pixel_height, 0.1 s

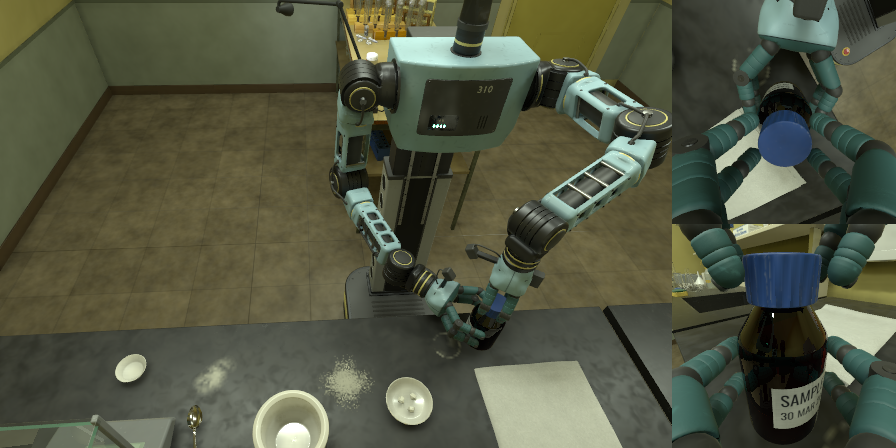R 336 769 456, 78 8 -62, -62 0 -79, 69, tips 19 -42 131, 19 43 131, -19 43 131, -19 -43 131. L 337 687 455, 0 100 0, 50 0 86, 43, tips 19 30 131, 19 -29 131, -19 -29 131, -19 29 131. Camera 826, 2 72 70, 100 -2 0

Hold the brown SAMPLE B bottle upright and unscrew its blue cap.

R483322058500500500491t500505500i500495500m500495500r500505500 L495302138500502500481t500491500i500510500m500510500r500490500
